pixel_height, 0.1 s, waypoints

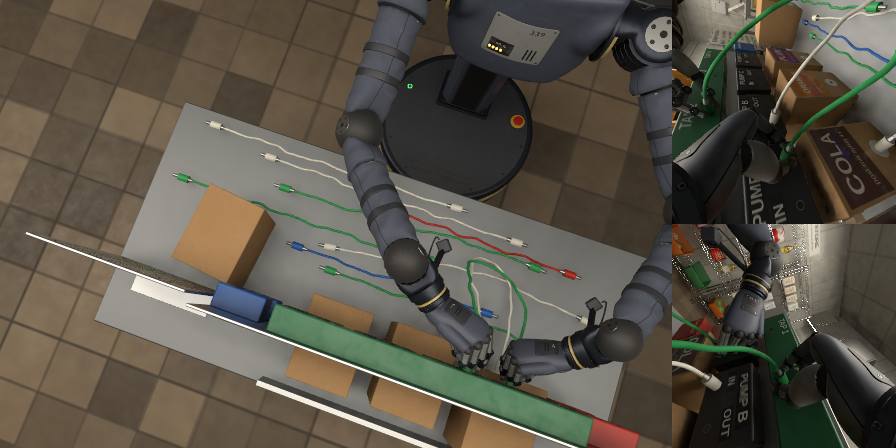R 215 986 -81, 12 64 -76, 81 -50 -30, 5, tips 16 32 124, 16 61 125, 6 45 62, -10 43 56, -22 42 51. L 321 1104 -120, -22 74 -63, 95 0 -33, 5, tips 16 -33 125, 15 -60 126, 7 -46 62, -10 -43 56, -22 -42 51. Base. Camera 1345, -2 99 16, 100 2 0

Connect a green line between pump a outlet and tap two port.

R468361358500500500505t500496500i500504500m500500501r500499500l501499500 L512376241500500500505t500504499i500496499m500500500r500500500l501500501 B500500500
